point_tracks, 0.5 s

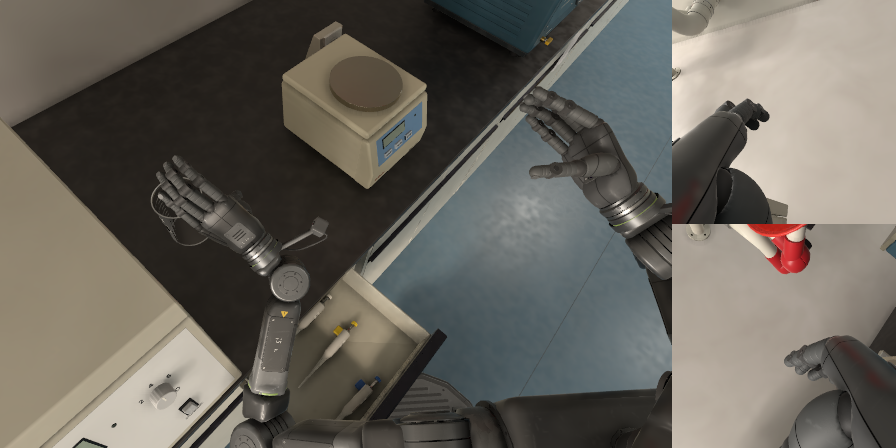R 264 -118 511, -97 -23 -11, 18 -92 35, 96, tips 15 -12 123, 21 106 124, 4 106 125, -13 107 122, -28 104 102. L -216 -81 658, -57 -73 37, 32 21 92, 96, tips 15 37 106, 21 -130 107, 4 -130 108, -13 -131 104, -31 -124 85. Camera 1114, 8 -49 -87
0: (620.5, 154.5, 0.524)
1: (538.2, 170.9, 0.491)
2: (538.1, 95.7, 0.531)
3: (0.015, -0.012, 0.123)
4: (0.021, 0.106, 0.124)
5: (0.004, 0.106, 0.125)
6: (-0.013, 0.107, 0.122)
7: (-0.028, 0.104, 0.102)
10: (240.5, 227.3, 0.614)
11: (225.7, 184.8, 0.712)
12: (182.1, 162.2, 0.605)
13: (0.015, 0.037, 0.106)
14: (0.021, -0.130, 0.107)
15: (0.004, -0.130, 0.108)
16: (-0.013, -0.131, 0.104)
17: (-0.031, -0.124, 0.085)

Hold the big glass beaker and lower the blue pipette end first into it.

0: (620.4, 154.7, 0.524)
1: (538.2, 171.1, 0.491)
2: (538.1, 95.9, 0.531)
10: (239.5, 256.3, 0.726)
11: (242.6, 211.7, 0.826)
12: (186.4, 223.1, 0.763)
13: (0.015, 0.036, 0.107)
17: (-0.030, -0.124, 0.084)
